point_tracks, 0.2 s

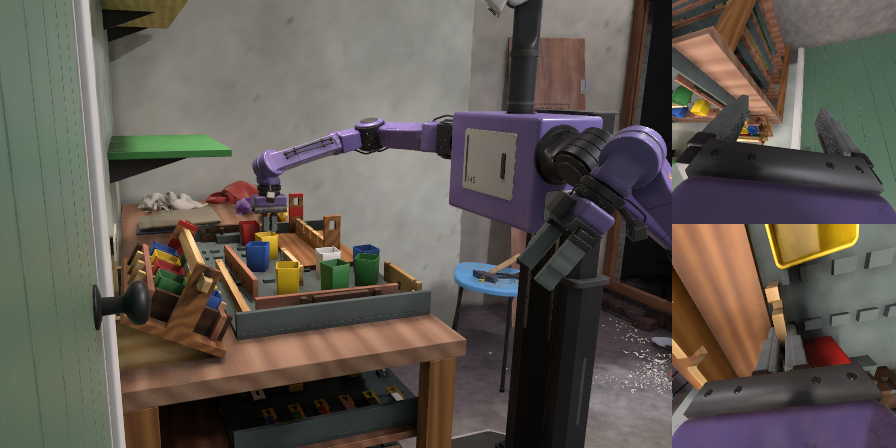R -198 35 1704, -2 97 23, -94 6 -34, 11. L 308 67 875, -57 79 23, -8 22 -97, 94. Base. Camera 470, 1 -97 -23
0: (268.1, 194.9, 1.676)
1: (273.5, 234.3, 1.709)
2: (263.3, 235.0, 1.698)
10: (589.9, 204.7, 0.847)
11: (547.0, 278.9, 0.820)
12: (527.6, 256.5, 0.930)
base: (0.000, 0.000, 0.000)

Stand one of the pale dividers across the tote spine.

0: (268.0, 189.8, 1.673)
1: (272.7, 229.5, 1.705)
2: (264.0, 230.1, 1.696)
10: (590.0, 204.7, 0.847)
11: (547.0, 279.0, 0.820)
12: (527.7, 256.6, 0.930)
